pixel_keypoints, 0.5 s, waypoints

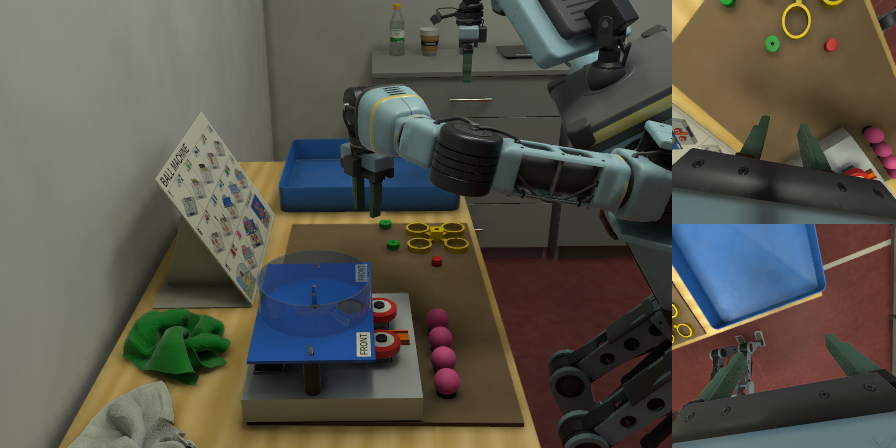R 336 -391 1840, 3 91 42, 16 -42 89, 110. L 62 -34 1415, 3 91 42, 58 33 -75, 40. Base. Camera 728, -3 -90 -42

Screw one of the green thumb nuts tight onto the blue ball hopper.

R631201500 L555400578564486577547473574 B500500500
